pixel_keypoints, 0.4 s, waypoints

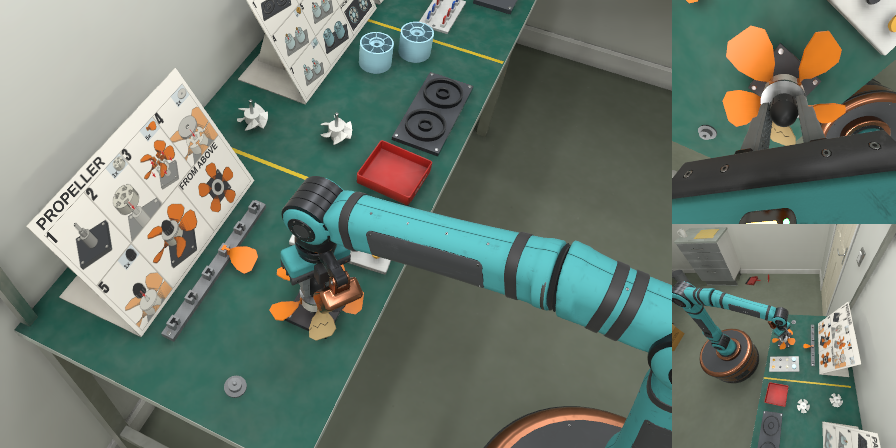R -37 110 1177, -3 59 81, 89 -36 29, 31. Camera 1920, 2 -58 -81

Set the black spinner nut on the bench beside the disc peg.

R479532496467595497490579496
